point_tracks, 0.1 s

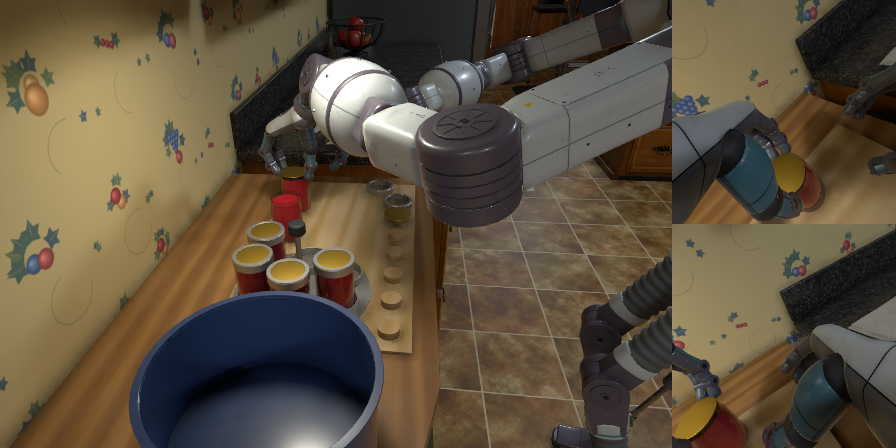R -35 -164 1223, -59 79 -16, -66 -35 67, 78, tips 22 9 153, 30 107 155, 6 107 154. L -99 -126 1107, 4 84 54, 87 24 -44, 58, tips 21 -17 154, 34 -95 155, 9 -95 154. Base. Camera 551, -4 -87 -50
0: (349.1, 122.4, 1.242)
1: (334.0, 163.4, 1.190)
2: (309.4, 153.3, 1.255)
3: (0.022, 0.009, 0.153)
4: (0.030, 0.107, 0.155)
5: (0.006, 0.107, 0.154)
10: (286.9, 118.0, 1.042)
11: (306.2, 171.3, 1.090)
12: (278.3, 164.9, 1.124)
13: (0.021, -0.017, 0.154)
14: (0.034, -0.095, 0.155)
15: (0.009, -0.095, 0.154)
base: (0.000, 0.000, 0.000)

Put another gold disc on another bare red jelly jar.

0: (349.1, 122.4, 1.242)
1: (334.0, 163.4, 1.190)
2: (309.4, 153.2, 1.255)
4: (0.030, 0.107, 0.154)
10: (286.8, 117.8, 1.042)
11: (306.3, 171.3, 1.088)
12: (278.2, 164.5, 1.125)
13: (0.021, -0.016, 0.154)
14: (0.034, -0.096, 0.155)
15: (0.009, -0.096, 0.154)
